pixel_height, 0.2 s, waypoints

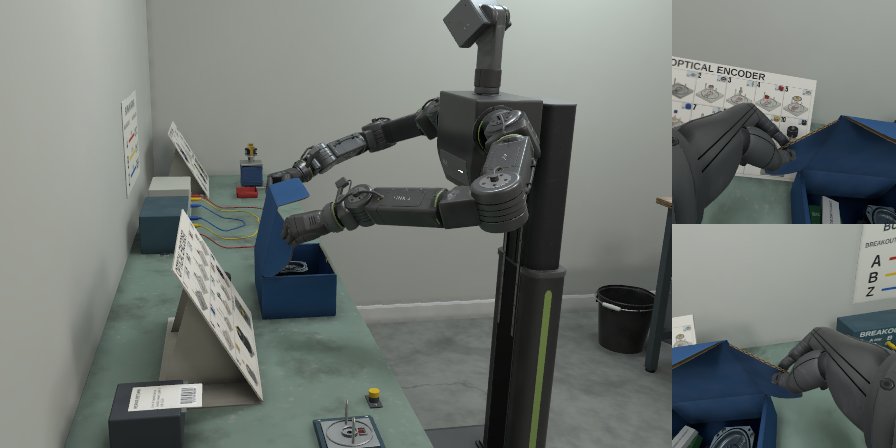R -163 435 1831, -20 62 -76, -98 -9 18, 0, tips 13 32 104, 15 42 105, 6 37 54, -8 34 49, -18 33 45. L -99 436 1481, -45 62 64, 86 10 51, 0, tips 12 -32 104, 14 -42 105, 5 -38 53, -8 -35 47, -18 -35 43. Base. Camera 655, 1 26 96, 100 -2 0

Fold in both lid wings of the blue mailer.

R279201216495522507501t502518493i503482492m500500500r500501499l500501499 L293234215503477508500t503484494i503516492m500500500r500500500l500500500 B500500500
